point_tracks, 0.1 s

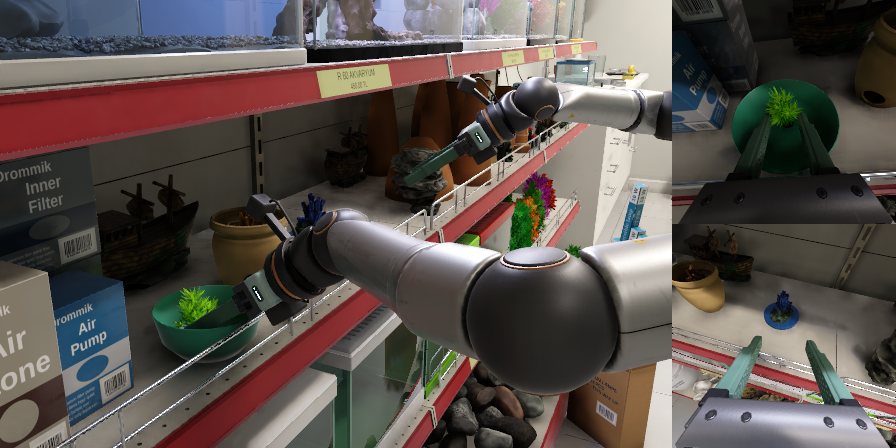R 137 -85 1083, -78 49 39, 28 -28 92, 65. L -155 118 769, -72 44 54, 48 -26 84, 39. Camera 369, 0 -96 -29
0: (475.9, 135.3, 1.036)
1: (410.8, 178.5, 1.044)
2: (419.0, 168.3, 1.122)
10: (273.6, 282.3, 0.704)
11: (223.1, 311.2, 0.794)
12: (191.6, 330.1, 0.744)

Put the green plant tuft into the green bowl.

0: (476.0, 135.3, 1.036)
1: (410.8, 178.5, 1.044)
2: (419.1, 168.3, 1.122)
10: (288.8, 271.5, 0.689)
11: (235.4, 302.2, 0.779)
12: (204.1, 320.9, 0.729)
